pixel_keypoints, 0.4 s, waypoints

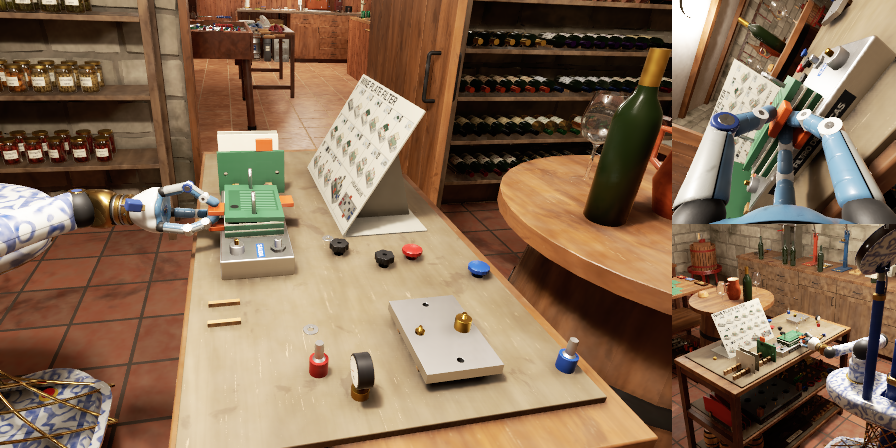R -236 -24 891, 100 2 3, -3 90 44, 9, tips 0 -18 146, 5 7 145, -9 7 144. Base. Camera 479, 4 -89 -45

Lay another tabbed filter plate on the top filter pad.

R306478500367468498369493501t500500500i500500500m500500500 B500500500
